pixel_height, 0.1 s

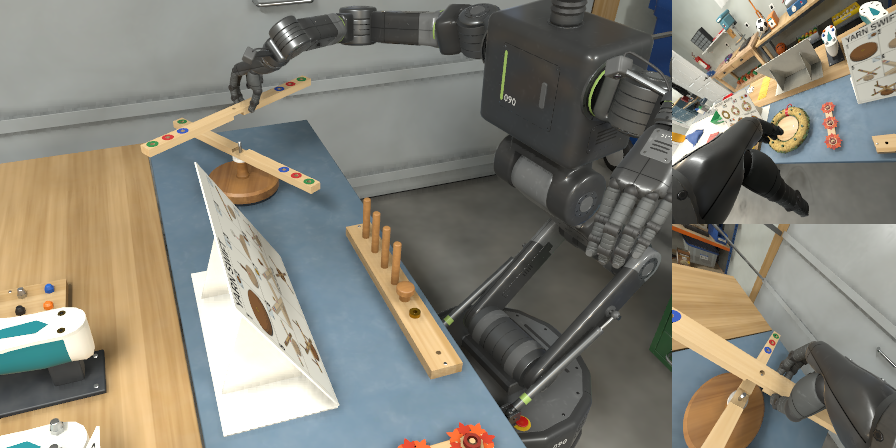R -215 633 1396, -14 99 1, -76 -12 64, 24, tips 16 26 124, 23 65 125, 7 65 125, -10 43 56, -22 42 51. L 361 468 652, -1 100 0, 70 0 71, 96, tips 15 12 123, 21 -106 124, 4 -106 125, -13 -107 122, -28 -104 102. Base. Camera 852, 0 58 82, 100 0 0

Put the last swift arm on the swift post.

R245111196500502501485t503529490i498485495m499487495r500499500l500500500 L618229384 B500500500
